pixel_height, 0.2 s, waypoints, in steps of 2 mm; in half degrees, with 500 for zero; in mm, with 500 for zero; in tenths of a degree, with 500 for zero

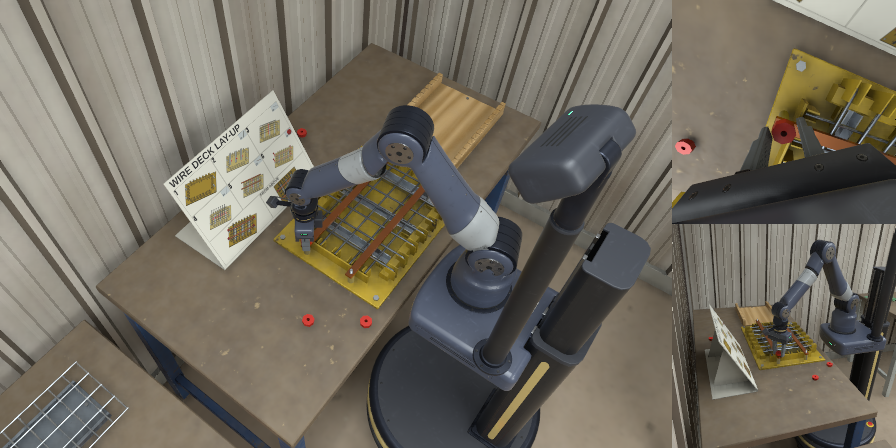R -79 1307 879, 0 100 0, 0 0 100, 38. Base. Camera 2220, 0 81 58, 100 0 0

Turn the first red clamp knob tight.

R305239457500442500500 B500500500
